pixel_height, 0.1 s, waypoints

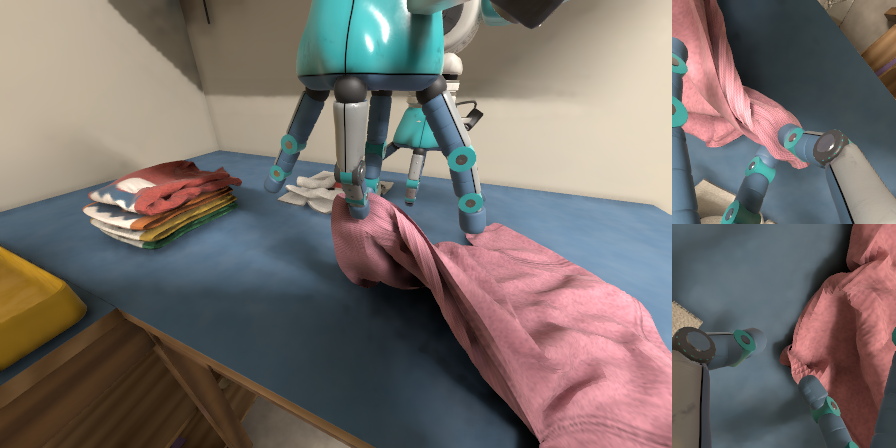R 124 149 337, 0 100 0, -39 0 -92, 34, tips 0 -24 122, 94 0 110, 0 23 122, -95 0 109. L 20 77 159, 0 100 -1, -38 -1 -92, 0, tips 0 4 124, 77 0 122, 0 -9 127, -83 0 119. Base. Head 3 32. Camera 251, 0 53 85, 100 0 0

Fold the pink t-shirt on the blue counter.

R405206082500498500504t500498501i503500497m500503501r498500499 L363200174t500472476i500500500m500543459r499500498 B501500497 E499500
